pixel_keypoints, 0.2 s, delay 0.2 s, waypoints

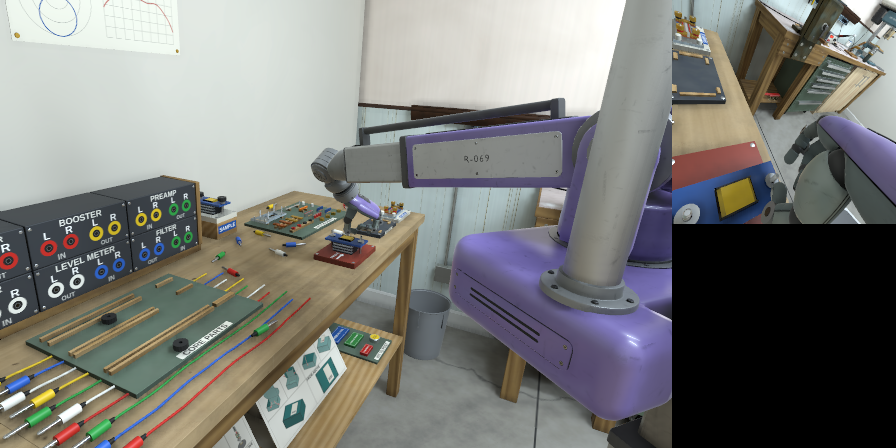R 69 29 1160, -9 89 45, 97 -3 25, 10, tips 18 28 106, 18 69 108, 6 37 88, -9 32 79, -18 32 70. Base. Camera 466, 5 -95 -32

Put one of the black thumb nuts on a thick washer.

R530454500504516491544514509t499463516i505534512m500564535r500500499l501501500 B500500500
